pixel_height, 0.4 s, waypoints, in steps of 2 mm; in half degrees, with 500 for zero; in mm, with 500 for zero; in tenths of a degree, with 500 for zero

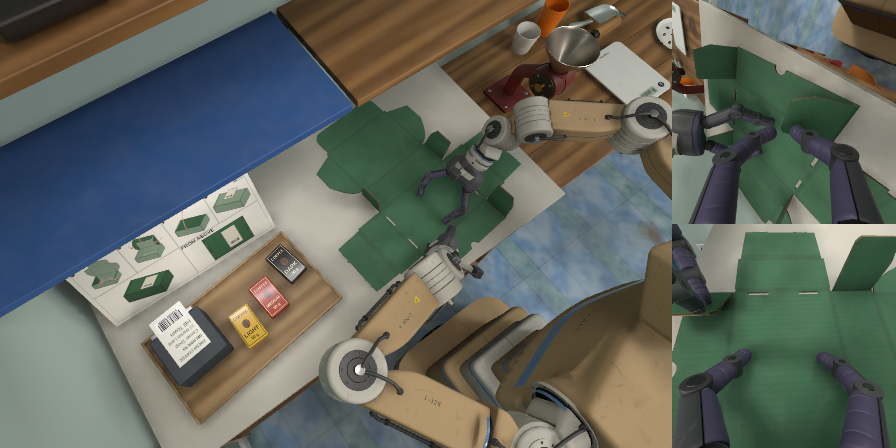R 244 1007 461, -50 78 -37, -60 0 80, 76, tips 0 -46 146, 0 46 146. L 253 971 356, 27 79 55, -34 62 -71, 15, tips 0 15 146, 0 -16 147. Base. Camera 1874, 0 93 38, 100 0 0

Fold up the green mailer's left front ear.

R432207428501500499502t500499500i500500501 L448236463500503504503t500503501i500500501 B500500500
